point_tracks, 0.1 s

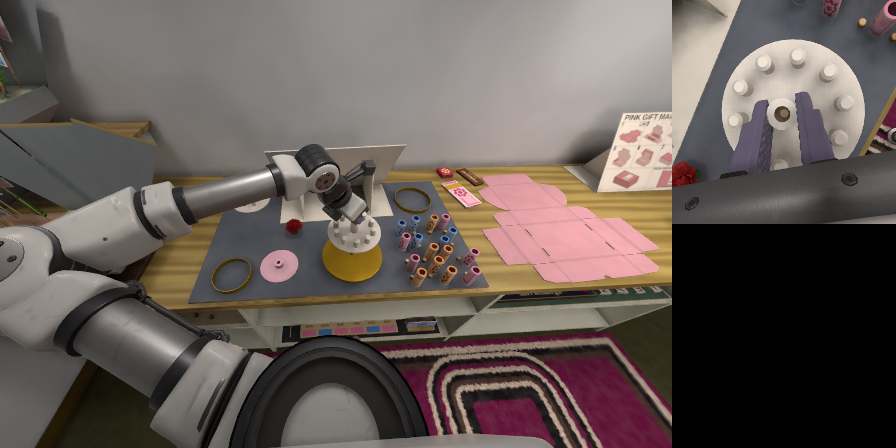R 49 -20 580, 37 33 87, 66 56 -50, 20. Base. Head -3 48. Camera 615, 0 -67 -74
0: (337.2, 194.6, 0.476)
1: (348.8, 211.1, 0.590)
2: (359.7, 219.5, 0.570)
base: (0.000, 0.000, 0.000)
head: (-0.052, 0.838)

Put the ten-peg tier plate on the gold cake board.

0: (336.7, 209.6, 0.509)
1: (348.2, 222.8, 0.622)
2: (357.4, 230.3, 0.604)
